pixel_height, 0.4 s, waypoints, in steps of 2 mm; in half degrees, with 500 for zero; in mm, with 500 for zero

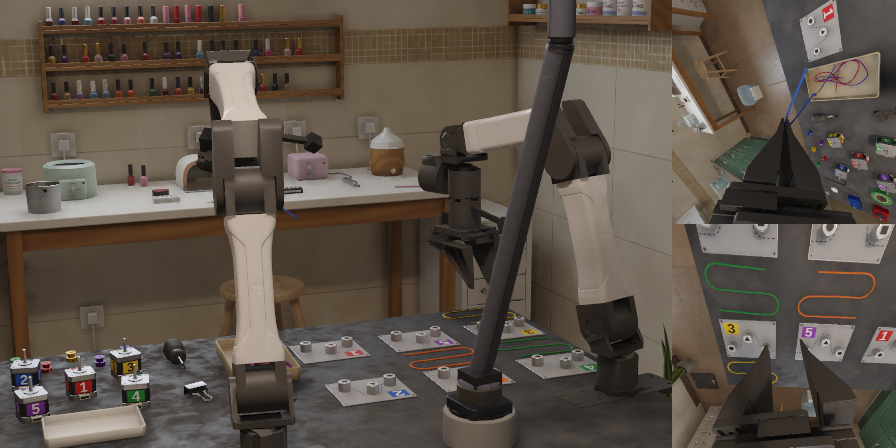R 246 486 1861, 1 100 -1, -84 0 -54, 40. L -129 308 1768, -2 83 56, -25 54 -81, 2. Camera 1405, 0 20 98, 100 2 0

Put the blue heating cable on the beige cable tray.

R480279459500500500499 L274258504465526509499
